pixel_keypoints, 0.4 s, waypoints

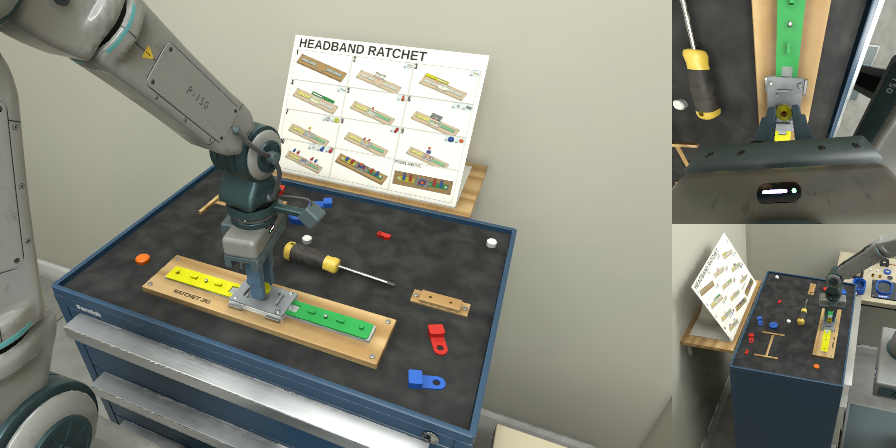R -111 90 728, 0 82 57, -25 55 -79, 22. Base. Camera 538, 0 -82 -57

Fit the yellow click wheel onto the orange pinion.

R418494505429585493423599517 B500500500
